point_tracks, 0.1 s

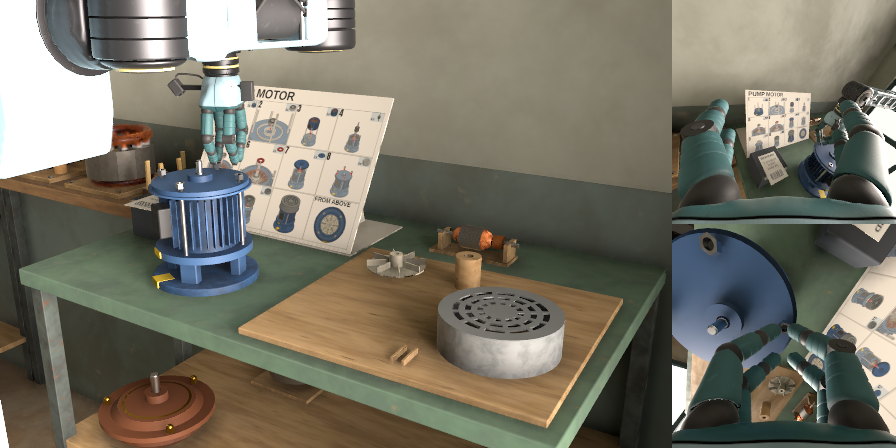R -186 -118 1227, 1 95 32, 16 -31 94, 6, tips 19 -11 131, 19 12 131, -19 12 131, -19 -11 131. L -515 -356 1290, 93 -5 35, 35 -2 -94, 112, tips 19 66 131, 19 -66 131, -19 -66 131, -19 66 131. Base. Camera 472, -1 -95 -32
0: (220.8, 81.9, 1.189)
1: (222.7, 155.2, 1.214)
2: (227.4, 151.8, 1.239)
3: (0.019, -0.011, 0.131)
4: (0.019, 0.012, 0.131)
5: (-0.019, 0.012, 0.131)
6: (-0.019, -0.011, 0.131)
10: (-29.1, 20.3, 1.248)
11: (45.0, 12.4, 1.229)
12: (46.6, 33.1, 1.352)
13: (0.019, 0.066, 0.131)
14: (0.019, -0.066, 0.131)
15: (-0.019, -0.066, 0.131)
16: (-0.019, 0.066, 0.131)
base: (0.000, 0.000, 0.000)

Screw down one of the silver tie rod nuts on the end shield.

0: (221.7, 83.0, 1.195)
1: (225.7, 156.0, 1.220)
2: (226.4, 152.6, 1.245)
4: (0.019, 0.011, 0.131)
10: (-29.0, 20.3, 1.248)
11: (45.0, 12.5, 1.229)
12: (46.6, 33.1, 1.352)
